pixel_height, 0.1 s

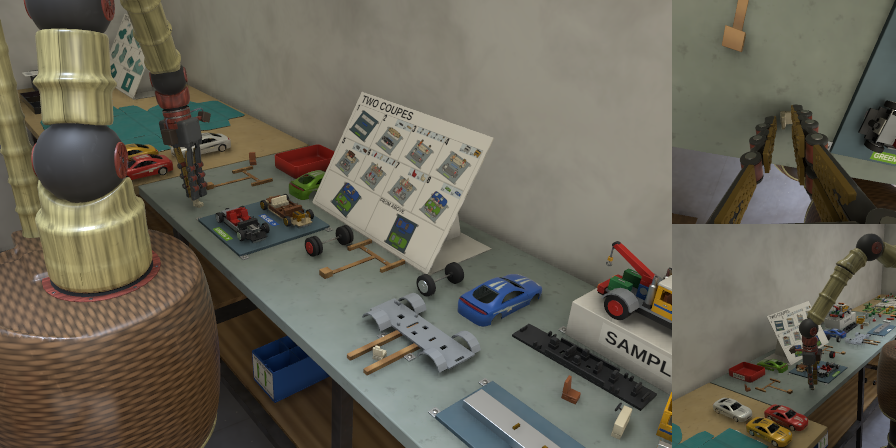R -350 606 1367, 13 99 -8, 82 -15 -55, 18. Base. Camera 647, 0 46 89, 100 -1 0

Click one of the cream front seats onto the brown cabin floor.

R193192032500500500500 B500500500
